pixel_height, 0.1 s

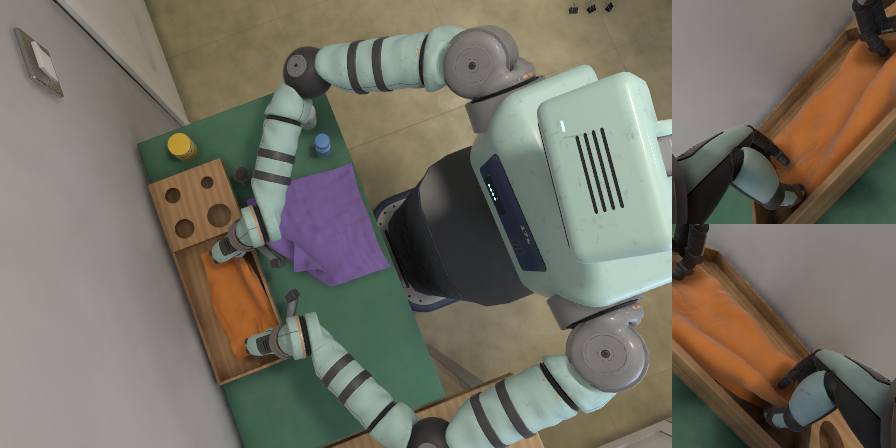R -228 1143 59, -1 100 0, -93 0 -36, 16, tips 13 20 105, 13 60 106, 6 37 62. L -156 1143 -122, -1 100 -1, 94 1 35, 17, tips 12 -18 104, 12 -60 105, 6 -36 62. Base. Camera 1165, 0 99 11, 100 0 0

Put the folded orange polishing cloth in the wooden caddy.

R230253021500500500493t500504500i500494500m500500499 L263338020500500500494t500496500i500506500m500500500 B500500500
